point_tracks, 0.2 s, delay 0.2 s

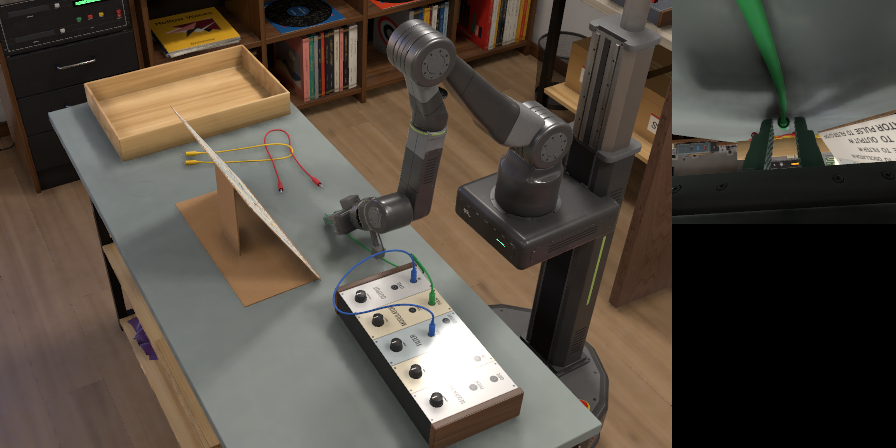R -5 -15 1982, -51 3 86, -78 39 -49, 21. Base. Camera 2118, 0 -77 -63
0: (360.6, 214.3, 1.879)
1: (339.7, 213.1, 1.992)
2: (325.7, 220.1, 1.972)
base: (0.000, 0.000, 0.000)

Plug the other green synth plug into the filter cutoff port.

0: (360.2, 214.4, 1.880)
1: (336.1, 215.3, 1.988)
2: (329.2, 218.7, 1.978)
